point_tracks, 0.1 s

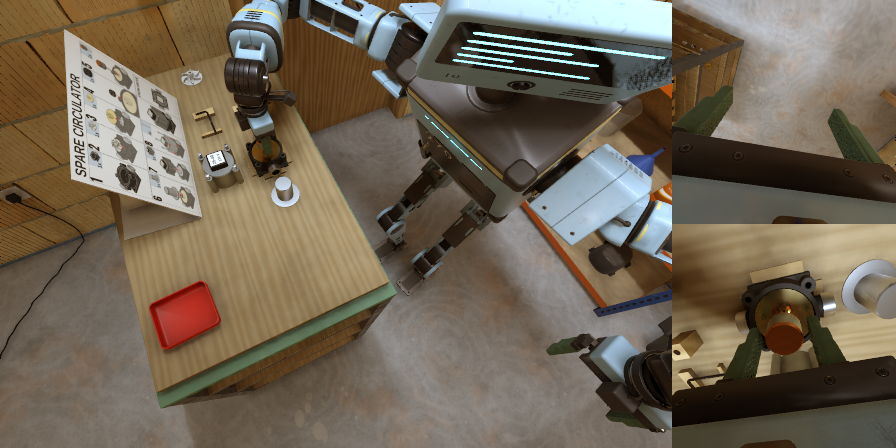R -188 -214 897, -2 41 91, 45 82 -36, 52. L 404 255 562, -3 42 91, 59 74 -32, 110. Base. Camera 838, 3 -41 -91
0: (253.4, 107.0, 0.788)
1: (257.2, 130.3, 0.910)
2: (267.5, 150.6, 0.884)
10: (646.5, 379.4, 0.453)
11: (618.2, 416.6, 0.541)
12: (552.3, 345.6, 0.583)
base: (0.000, 0.000, 0.000)

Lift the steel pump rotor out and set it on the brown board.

0: (253.9, 107.3, 0.788)
1: (257.7, 130.5, 0.910)
2: (268.0, 150.8, 0.884)
